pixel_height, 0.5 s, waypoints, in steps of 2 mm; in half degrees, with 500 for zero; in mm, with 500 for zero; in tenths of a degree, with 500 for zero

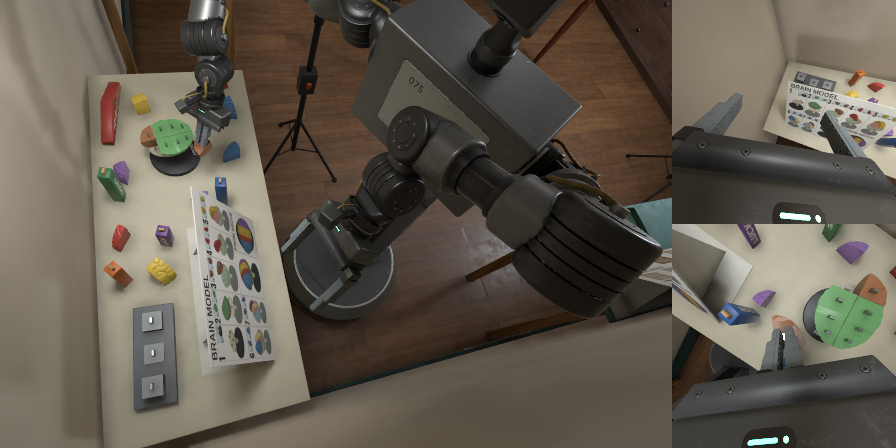R -169 962 632, -19 93 -31, -87 -1 50, 5. L 80 624 174, -52 70 -49, -39 31 87, 110. Base. Camera 1955, 19 90 39, 98 -21 0

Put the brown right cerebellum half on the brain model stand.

R152132503493431497495 L303274665 B500500500
